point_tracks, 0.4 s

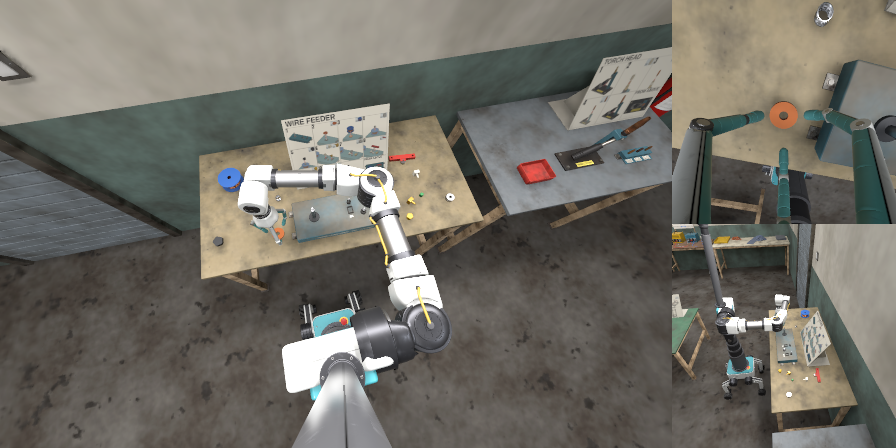R -239 32 979, 1 36 93, 100 8 -4, 70, tips 0 -41 200, 36 20 200, -36 20 200. Base. Camera 975, 0 -36 -93
0: (267.7, 219.7, 0.868)
1: (264.6, 230.0, 0.981)
2: (286.5, 231.8, 0.978)
3: (0.000, -0.041, 0.200)
4: (0.036, 0.020, 0.200)
5: (-0.036, 0.020, 0.200)
base: (0.000, 0.000, 0.000)

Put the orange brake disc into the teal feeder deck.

0: (266.9, 218.7, 0.873)
1: (263.5, 229.2, 0.985)
2: (285.6, 230.4, 0.984)
